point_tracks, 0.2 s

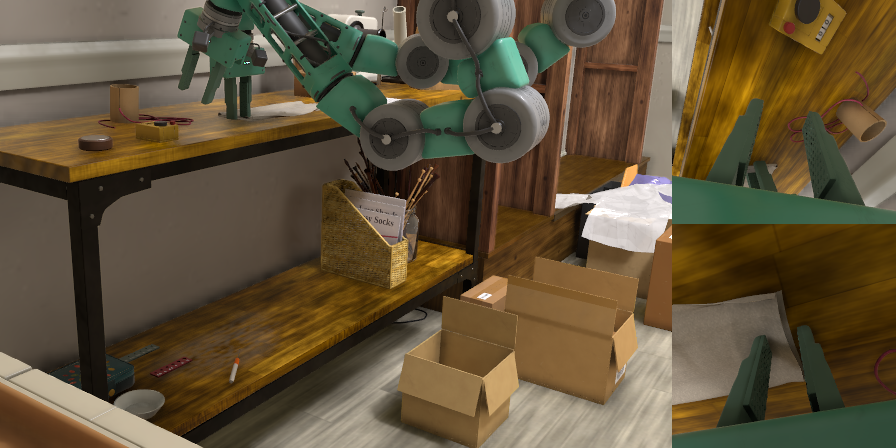R -196 -211 1555, -2 96 30, -60 22 -77, 27. L -248 -226 1356, -38 78 50, -83 -53 19, 40. Base. Camera 1024, 3 -96 -28
0: (236.6, 57.3, 1.520)
1: (245.7, 116.6, 1.573)
2: (229.4, 119.4, 1.537)
10: (214.6, 32.5, 1.297)
11: (180.3, 85.7, 1.362)
12: (207.5, 102.6, 1.351)
base: (0.000, 0.000, 0.000)

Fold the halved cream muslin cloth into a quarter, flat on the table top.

0: (236.1, 60.9, 1.522)
1: (241.1, 120.8, 1.565)
2: (234.2, 122.1, 1.550)
10: (214.7, 32.6, 1.297)
11: (180.5, 85.9, 1.362)
12: (207.6, 102.8, 1.351)
